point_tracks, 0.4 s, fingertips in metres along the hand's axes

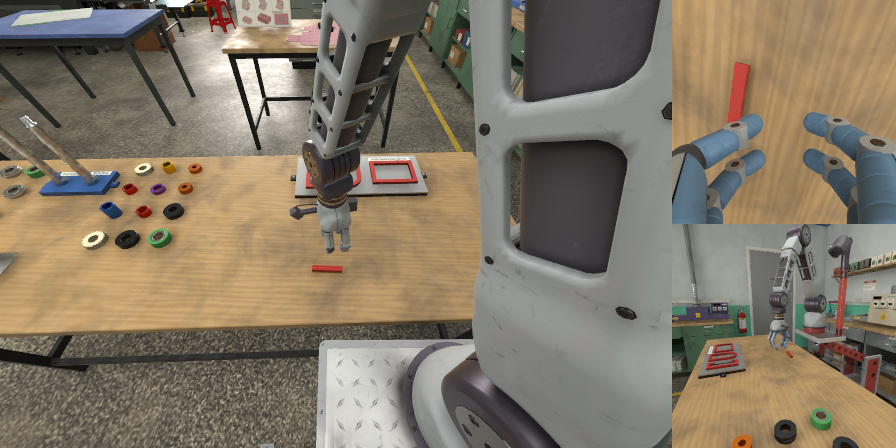R -5 38 604, 1 60 80, -22 -77 59, 34, tips 18 -25 147, 18 25 147, -18 25 147, -18 -26 147. Base. Head 0 53. Camera 566, 0 -60 -80
0: (331.8, 206.8, 0.509)
1: (335.4, 246.8, 0.588)
2: (330.7, 229.5, 0.620)
3 thumb: (0.018, -0.025, 0.147)
4 index: (0.018, 0.025, 0.147)
5 middle: (-0.018, 0.025, 0.147)
6 ring: (-0.018, -0.026, 0.147)
base: (0.000, 0.000, 0.000)
head: (-0.007, 0.922)

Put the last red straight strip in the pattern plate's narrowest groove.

0: (324.9, 234.0, 0.491)
1: (326.1, 272.2, 0.569)
2: (327.5, 252.6, 0.602)
3 thumb: (0.018, -0.026, 0.147)
head: (-0.009, 0.923)
